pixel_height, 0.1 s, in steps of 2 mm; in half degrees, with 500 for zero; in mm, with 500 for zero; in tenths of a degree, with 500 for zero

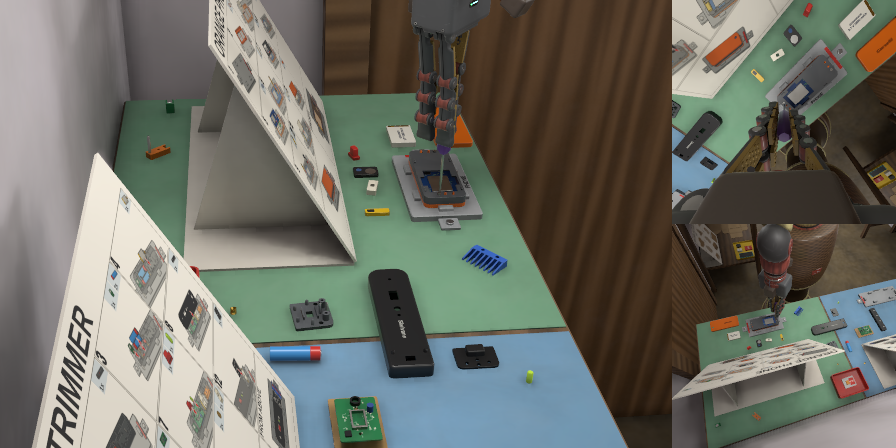R 135 497 1015, 0 100 0, 59 0 81, 14. Base. Camera 1418, 1 53 85, 100 -2 0

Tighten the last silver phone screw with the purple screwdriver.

R442122460500559499491 B500500500
